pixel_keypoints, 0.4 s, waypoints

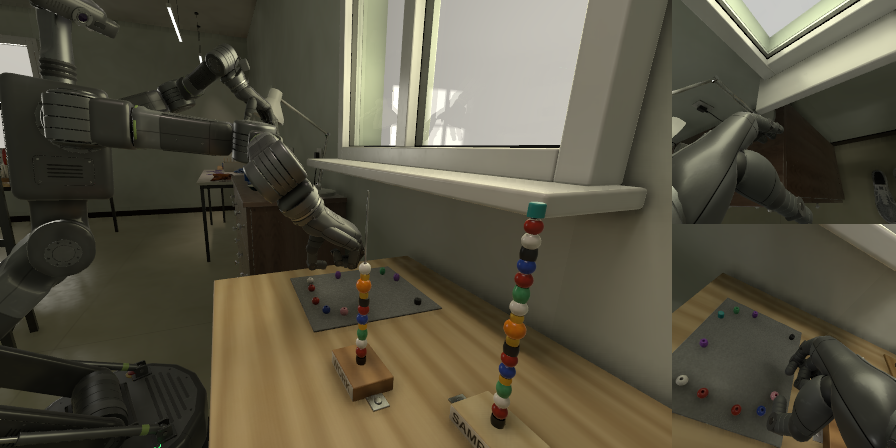R -2 87 564, -6 90 44, 97 -5 23, 16, tips 17 25 107, 17 69 108, 6 43 74, -10 40 66, -22 39 59. L -247 -301 977, -2 97 25, -74 15 -65, 96, tips 15 12 123, 21 -106 124, 4 -106 125, -13 -107 122, -28 -104 102. Camera 315, 2 -97 -25

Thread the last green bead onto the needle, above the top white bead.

R533482738519555706536553709t500499500i500500500m500500500r500500500l500500500 L422302500407360500439362500
